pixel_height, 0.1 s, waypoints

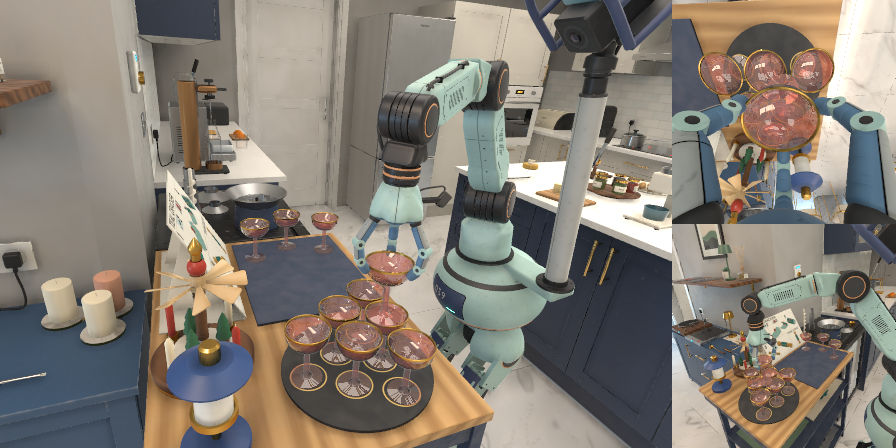R 113 323 614, -1 100 0, -18 0 -98, 78, tips 0 -52 147, 39 22 146, -39 22 146. Base. Camera 585, 2 38 92, 100 -6 0

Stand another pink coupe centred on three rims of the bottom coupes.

R392266261500502500486t500507499i487494497m513494497 B500500500
